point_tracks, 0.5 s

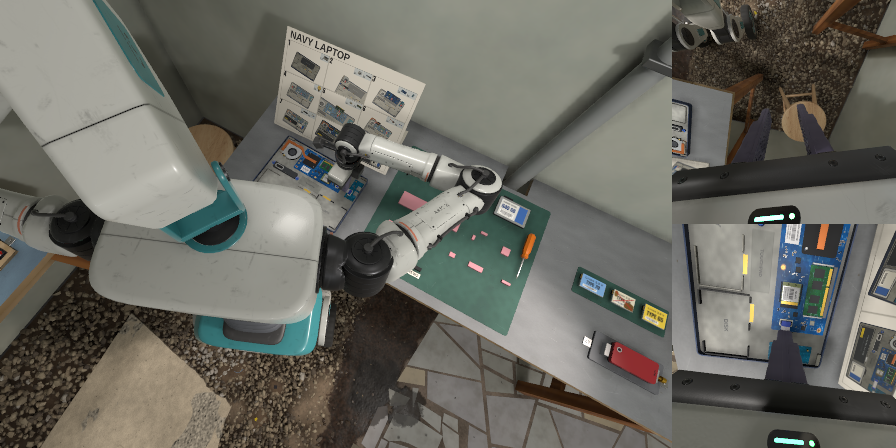R 26 -116 1006, -3 32 95, 54 -79 29, 0. L -559 -224 826, -2 32 95, -99 -12 2, 42. Base. Camera 940, 3 -32 -95
0: (345.7, 167.3, 0.893)
1: (341.5, 188.2, 1.004)
2: (344.9, 183.4, 1.009)
10: (83.4, 104.4, 0.713)
11: (105.1, 134.4, 0.827)
12: (128.8, 137.1, 0.826)
base: (0.000, 0.000, 0.000)

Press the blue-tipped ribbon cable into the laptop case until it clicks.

0: (345.4, 169.5, 0.906)
1: (341.3, 190.0, 1.016)
2: (344.7, 185.2, 1.022)
10: (83.6, 104.3, 0.713)
11: (105.2, 134.3, 0.827)
12: (129.0, 137.0, 0.826)
